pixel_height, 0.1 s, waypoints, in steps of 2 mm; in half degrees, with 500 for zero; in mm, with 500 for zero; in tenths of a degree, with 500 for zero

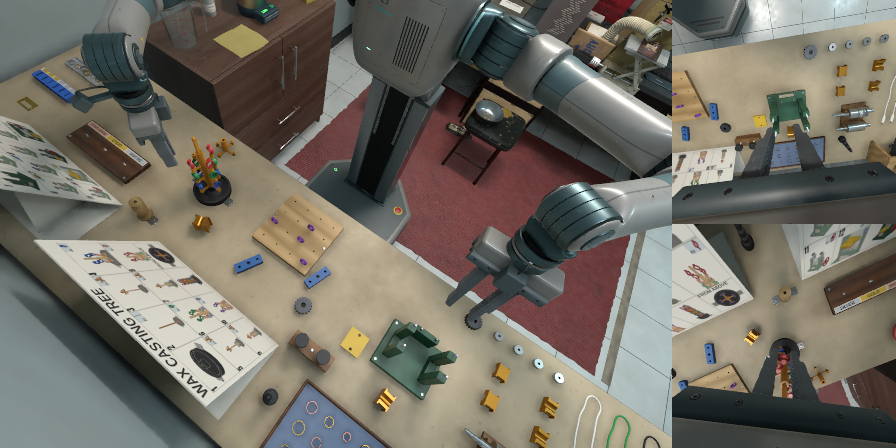R -312 655 497, 3 100 1, -36 0 93, 21. L 310 575 147, -15 97 -21, 81 0 -58, 35. Base. Camera 1696, 11 88 46, 99 -12 0

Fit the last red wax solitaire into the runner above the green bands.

R172141519500579500479 L463305560500501501500 B501500500
